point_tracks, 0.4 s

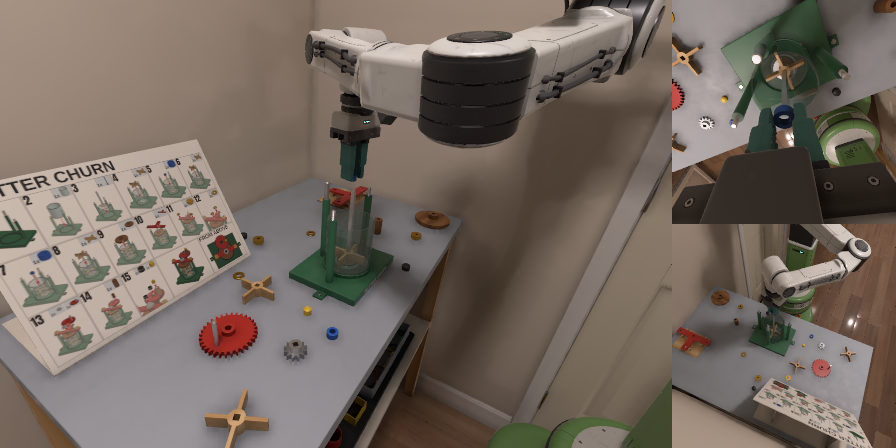R 34 -107 705, -6 89 46, 72 -28 63, 21. Base. Camera 472, 6 -88 -46
0: (356.4, 111.9, 0.650)
1: (344.4, 173.4, 0.692)
2: (357.9, 169.8, 0.718)
base: (0.000, 0.000, 0.000)

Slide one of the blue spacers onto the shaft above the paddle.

0: (358.0, 117.5, 0.651)
1: (349.5, 177.5, 0.700)
2: (356.1, 175.7, 0.713)
